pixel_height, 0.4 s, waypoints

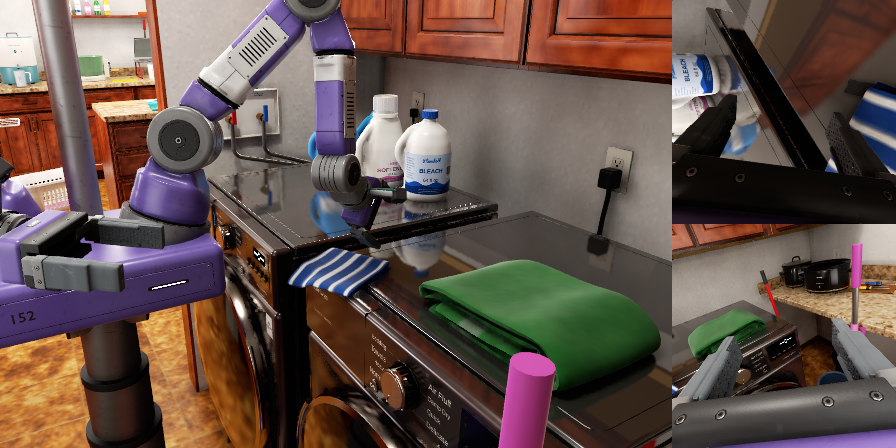R -217 235 538, 99 7 -9, -9 1 -100, 94. L 93 401 1086, 42 65 63, -37 76 -53, 94. Camera 485, 0 35 94, 100 1 0

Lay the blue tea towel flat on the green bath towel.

R133254249 L358219106526484489500
